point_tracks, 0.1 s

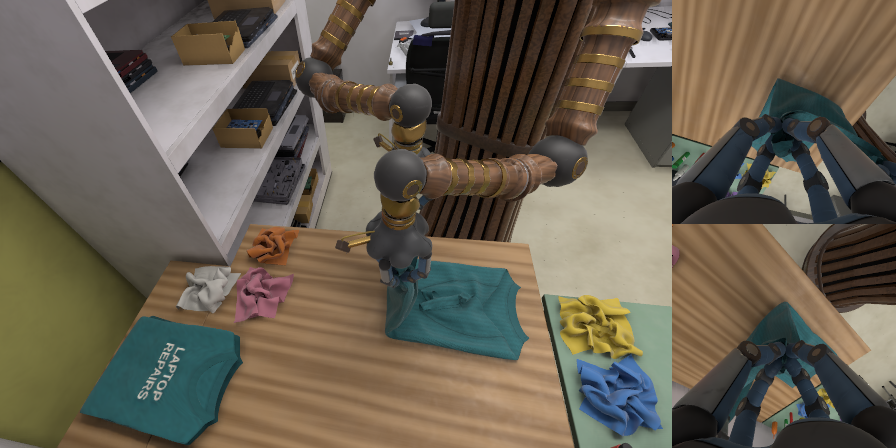R 180 -47 880, 11 67 74, 97 9 -23, 5, tips 0 -10 179, 11 5 180, -2 15 176, -15 -1 172. L 134 109 748, 12 66 74, -85 -32 42, 5, tips 0 10 179, 14 -3 180, -1 -15 175, -16 -1 179. Base. Camera 1699, -11 -66 -74
0: (406.0, 168.9, 0.792)
1: (399.2, 204.7, 0.883)
2: (409.0, 205.5, 0.877)
3: (0.000, -0.010, 0.179)
4: (0.011, 0.005, 0.180)
5: (-0.002, 0.015, 0.176)
6: (-0.015, -0.001, 0.172)
10: (396.8, 238.3, 0.659)
11: (390.5, 270.1, 0.753)
12: (401.1, 274.5, 0.743)
13: (0.000, 0.010, 0.179)
14: (0.014, -0.003, 0.180)
15: (-0.001, -0.015, 0.175)
16: (-0.016, -0.001, 0.179)
base: (0.000, 0.000, 0.000)

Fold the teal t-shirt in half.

0: (408.1, 168.8, 0.790)
1: (401.9, 204.7, 0.881)
2: (409.8, 205.4, 0.876)
3: (0.000, 0.011, 0.165)
4: (-0.022, 0.000, 0.157)
5: (0.000, -0.008, 0.161)
6: (-0.001, 0.000, 0.164)
10: (399.4, 238.4, 0.657)
11: (393.7, 270.7, 0.751)
12: (402.1, 274.2, 0.742)
13: (0.000, -0.011, 0.166)
14: (-0.020, 0.000, 0.157)
15: (0.000, 0.005, 0.162)
16: (0.016, 0.000, 0.159)
base: (-0.001, 0.002, 0.001)
